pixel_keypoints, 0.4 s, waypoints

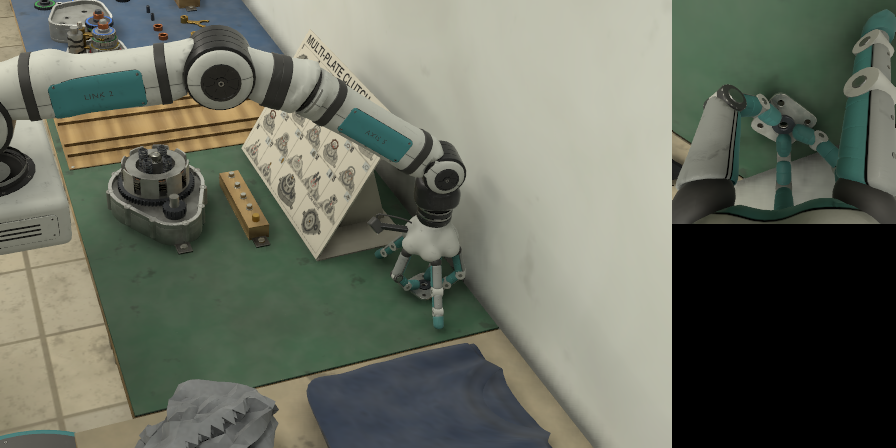R 158 111 1669, -5 81 58, 89 -22 39, 20, tips 0 -19 132, 105 -34 136, 11 14 132, -11 15 132, -104 -34 137. Base. Camera 1859, 6 -81 -58

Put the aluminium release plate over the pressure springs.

R583497488570581490582575487t500503498i501500499m498497498r502497498l498500498 B500500500
